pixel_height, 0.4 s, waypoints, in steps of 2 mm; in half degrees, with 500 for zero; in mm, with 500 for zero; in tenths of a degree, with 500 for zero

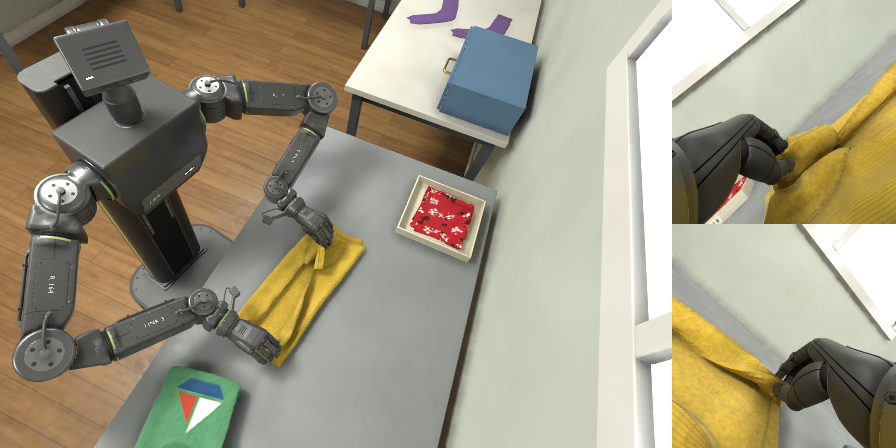R -58 962 242, 54 79 -29, 70 -61 -36, 3, tips 14 35 102, 18 50 105, 3 50 104, -10 46 102, -24 47 92. L 58 945 533, 49 79 -37, -62 62 48, 0, tips 14 -37 102, 17 -50 105, 3 -49 105, -10 -44 102, -23 -46 92. Base. Camera 1797, 8 84 54, 99 -10 0

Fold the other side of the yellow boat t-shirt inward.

R269347418499506498497t500507497i500493498m500498499r500500500l500500500 L321243425498499499501t501492496i500508497m500503499r500499500l500499500 B500500500
